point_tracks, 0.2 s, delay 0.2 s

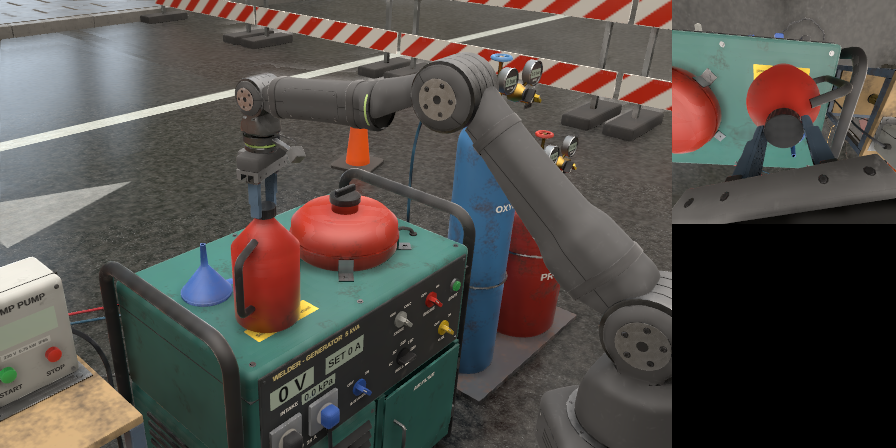R -143 -35 1300, -2 90 44, -42 40 -82, 47. Camera 812, 1 -89 -45
0: (260.7, 147.7, 1.247)
1: (271.2, 199.0, 1.327)
2: (254.0, 211.7, 1.272)

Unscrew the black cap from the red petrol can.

0: (260.7, 150.3, 1.247)
1: (257.7, 202.0, 1.324)
2: (268.6, 213.1, 1.279)
